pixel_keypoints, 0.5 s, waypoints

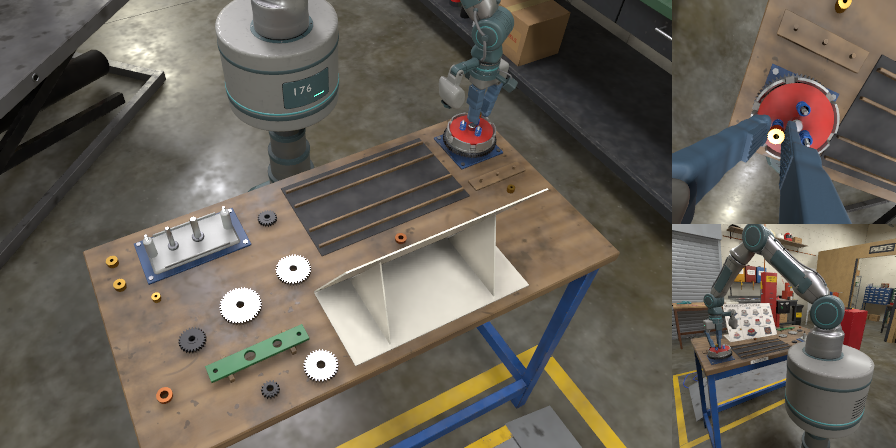R 350 -271 1521, 2 64 76, -84 43 -34, 18. Base. Camera 1084, -1 -64 -77

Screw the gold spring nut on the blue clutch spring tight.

R645276505640337498633332511
